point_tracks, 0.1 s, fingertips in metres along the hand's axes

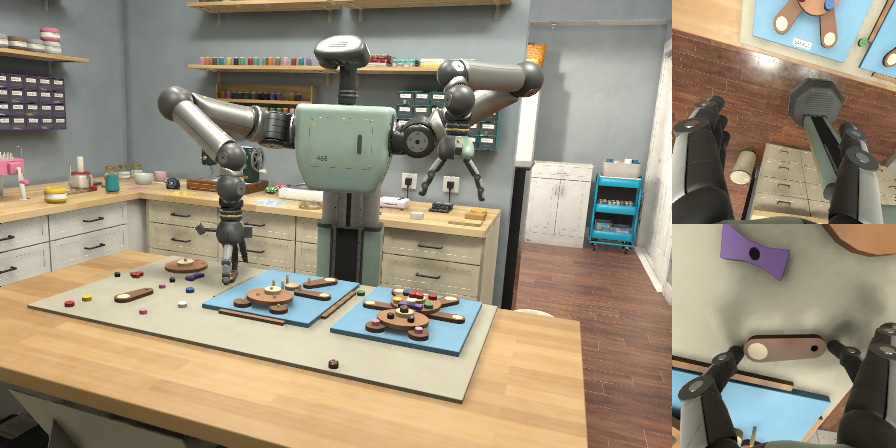R -286 132 1537, -4 98 19, 1 -19 98, 98, tips 0 -57 145, 23 100 131, 0 58 146, -23 103 129. L 302 -83 1471, -4 98 20, -98 -8 20, 126, tips 0 76 145, 23 -74 147, 0 -74 147, -23 -74 147. Base. Camera 1324, 4 -98 -19
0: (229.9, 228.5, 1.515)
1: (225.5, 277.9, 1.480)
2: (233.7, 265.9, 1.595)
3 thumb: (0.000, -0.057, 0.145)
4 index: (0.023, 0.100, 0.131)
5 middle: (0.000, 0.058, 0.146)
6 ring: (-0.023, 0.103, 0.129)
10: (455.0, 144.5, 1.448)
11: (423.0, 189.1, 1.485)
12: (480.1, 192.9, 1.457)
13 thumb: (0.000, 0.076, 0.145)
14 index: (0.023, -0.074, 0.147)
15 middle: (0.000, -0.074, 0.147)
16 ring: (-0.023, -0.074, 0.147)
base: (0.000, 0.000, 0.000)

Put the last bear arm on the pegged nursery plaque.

0: (229.8, 229.1, 1.515)
1: (226.0, 277.6, 1.488)
2: (233.1, 267.4, 1.587)
3 thumb: (0.000, -0.054, 0.145)
4 index: (0.023, 0.103, 0.129)
5 middle: (0.000, 0.053, 0.147)
10: (454.9, 144.5, 1.447)
11: (422.9, 189.1, 1.485)
12: (480.1, 192.9, 1.456)
